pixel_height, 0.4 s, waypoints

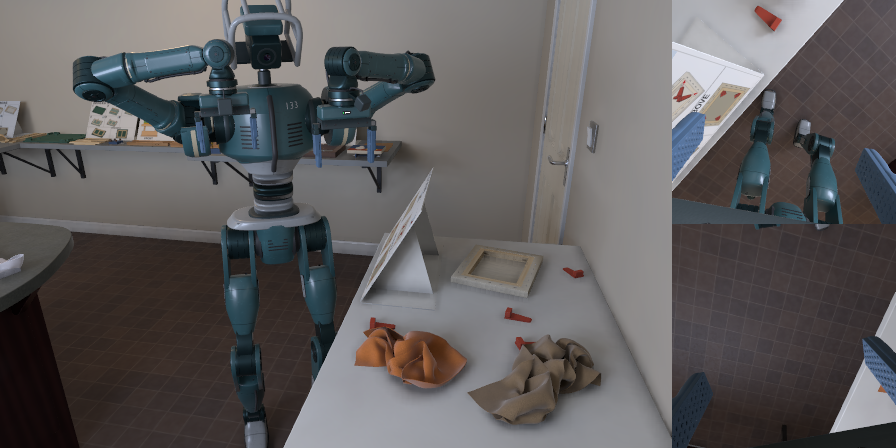R -264 232 1177, 0 100 0, 97 0 24, 110. L 13 255 1092, 0 100 0, -97 0 -24, 110. Base. Camera 649, -1 35 94, 100 3 0

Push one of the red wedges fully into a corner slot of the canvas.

R228145417500500500500 L344158394500500500500 B613510505
